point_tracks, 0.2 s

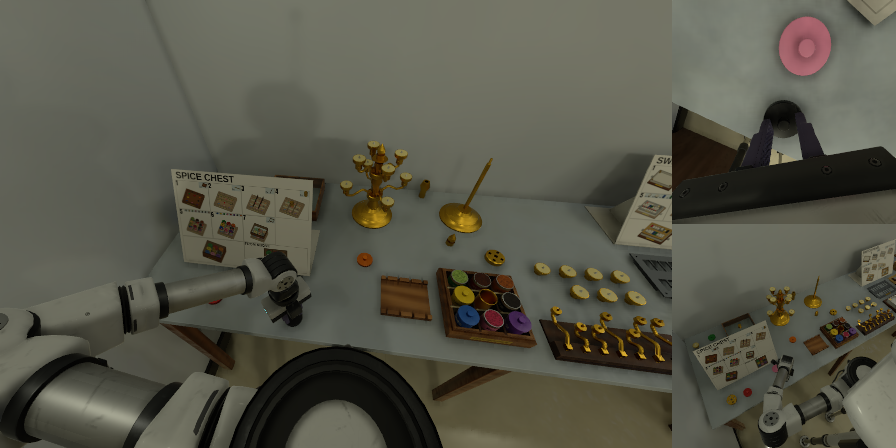R -119 248 683, 1 67 74, 79 -46 40, 30. Base. Head 0 48. Camera 696, 0 -67 -74
0: (284.5, 293.3, 0.594)
1: (283.6, 319.0, 0.672)
2: (299.3, 308.0, 0.693)
base: (0.000, 0.000, 0.000)
head: (-0.001, 0.839)

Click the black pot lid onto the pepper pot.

0: (284.5, 293.5, 0.594)
1: (288.4, 315.7, 0.679)
2: (294.6, 311.4, 0.687)
head: (0.002, 0.841)
